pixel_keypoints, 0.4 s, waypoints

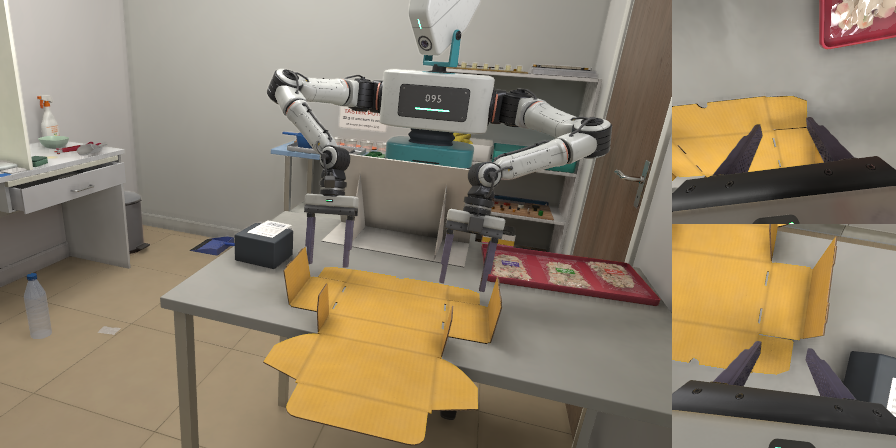R -21 93 1213, -7 100 2, -97 -8 23, 83. L 301 138 1142, -19 98 4, 96 19 -19, 82. Base. Camera 531, 6 -94 -33

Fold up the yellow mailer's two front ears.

R502497501518570501479564502 L636526501648606501605591502
